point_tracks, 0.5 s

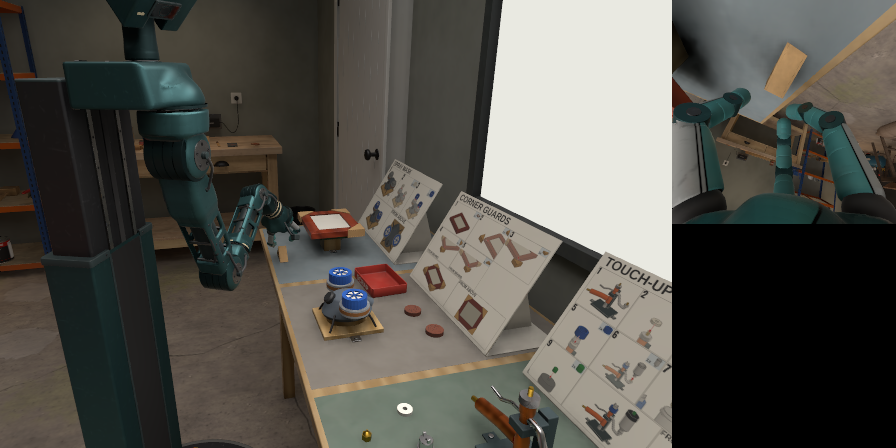R -201 51 1488, -15 59 79, -97 8 -24, 34, tips 0 -52 153, 10 6 153, -11 6 152. Base. Camera 609, 0 -94 -33
0: (276.3, 216.7, 1.393)
1: (282.7, 237.7, 1.495)
2: (266.4, 239.1, 1.482)
3: (0.000, -0.052, 0.153)
4: (0.010, 0.006, 0.153)
5: (-0.011, 0.006, 0.152)
base: (0.000, 0.000, 0.000)

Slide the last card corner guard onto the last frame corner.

0: (276.4, 220.9, 1.398)
1: (282.9, 241.5, 1.500)
2: (266.6, 242.9, 1.486)
4: (0.011, 0.006, 0.153)
5: (-0.010, 0.005, 0.153)
